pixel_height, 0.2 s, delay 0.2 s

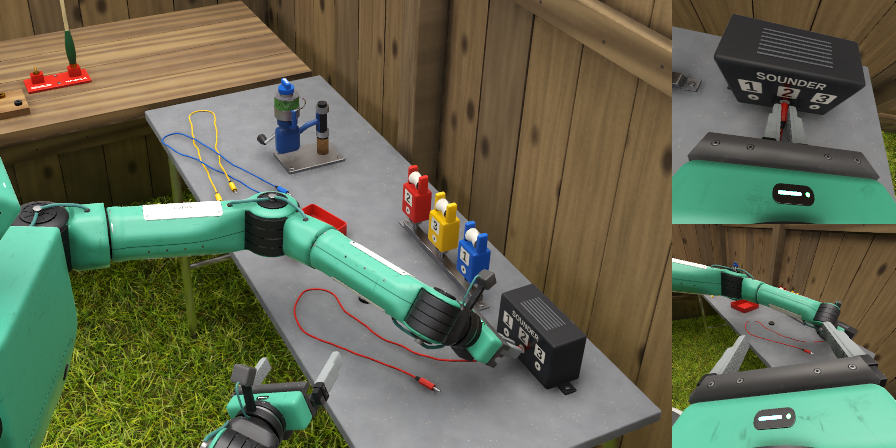R -56 943 994, 34 7 94, 88 -37 -30, 110. L 301 1110 1212, 71 63 32, 41 -1 -91, 10. Base. Camera 1153, 0 57 82, 100 0 0

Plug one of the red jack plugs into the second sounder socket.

R298364210 L516344043500500499490 B500500500
